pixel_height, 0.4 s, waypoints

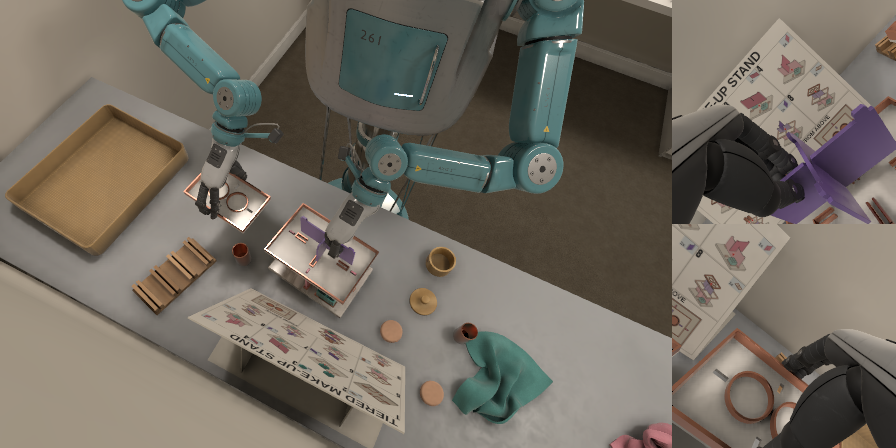R -195 792 456, 1 100 0, -55 0 -84, 96, tips 15 -9 124, 24 103 125, 6 101 126. L 50 788 341, -2 100 -4, 54 5 84, 0, tips 15 -40 124, 23 -53 126, 6 -54 125. Base. Camera 1009, 5 90 44, 100 -6 0

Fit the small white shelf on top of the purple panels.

R226193218500500500486t501522503i499492502m500491501 L332244200499500501500t505476490i497514494m499509496 B500500500
